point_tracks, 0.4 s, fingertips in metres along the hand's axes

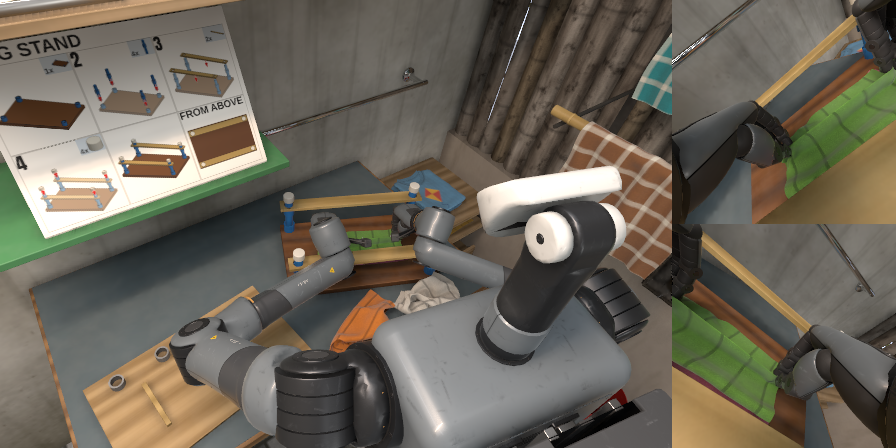R 168 26 1208, -10 56 82, -20 -82 54, 0, tips 15 39 123, 24 49 125, 6 49 124, -13 48 121. L -23 47 1172, -8 56 82, 9 83 -56, 0, tips 17 -47 122, 25 -59 124, 6 -55 125, -13 -51 121. Base. Camera 1730, 7 -70 -71
0: (406.8, 206.4, 1.109)
1: (397.6, 235.6, 1.202)
2: (395.5, 229.6, 1.213)
3 thumb: (0.015, 0.039, 0.123)
4 index: (0.024, 0.049, 0.125)
5 middle: (0.006, 0.049, 0.124)
6 ring: (-0.013, 0.048, 0.121)
10: (329.5, 214.6, 1.073)
11: (326.7, 244.0, 1.166)
12: (326.1, 237.6, 1.178)
13 thumb: (0.017, -0.047, 0.122)
14 index: (0.025, -0.059, 0.124)
15 middle: (0.006, -0.055, 0.125)
16 ring: (-0.013, -0.051, 0.121)
base: (0.000, 0.000, 0.000)

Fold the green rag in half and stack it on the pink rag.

0: (406.8, 206.4, 1.113)
1: (398.0, 237.4, 1.201)
2: (395.9, 231.5, 1.213)
3 thumb: (0.021, 0.065, 0.110)
4 index: (0.023, 0.031, 0.116)
5 middle: (0.006, 0.042, 0.120)
10: (329.5, 214.0, 1.077)
11: (326.8, 245.7, 1.165)
12: (326.2, 239.4, 1.177)
13 thumb: (0.021, -0.072, 0.109)
14 index: (0.023, -0.045, 0.119)
15 middle: (0.006, -0.044, 0.121)
